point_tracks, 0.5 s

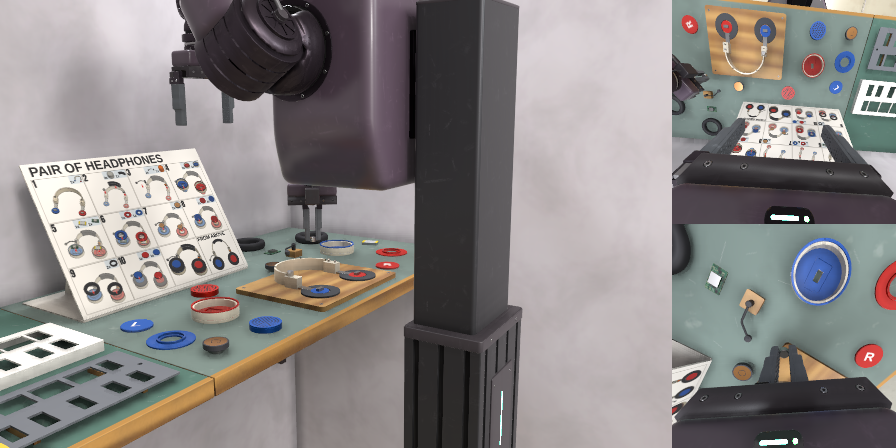R -53 25 1459, 1 98 19, 100 -3 6, 13. L -246 -200 1193, 1 98 19, -56 17 -81, 110. Base. Camera 375, -1 -98 -20
0: (310.7, 182.0, 1.436)
1: (304.7, 233.9, 1.458)
2: (318.9, 233.5, 1.460)
10: (200.9, 51.2, 1.170)
11: (178.1, 118.2, 1.140)
12: (228.5, 116.1, 1.246)
base: (0.000, 0.000, 0.000)

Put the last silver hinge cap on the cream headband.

0: (322.5, 184.3, 1.352)
1: (320.1, 239.9, 1.368)
2: (326.7, 238.4, 1.382)
10: (201.2, 51.1, 1.170)
11: (178.3, 118.0, 1.140)
12: (228.7, 116.0, 1.245)
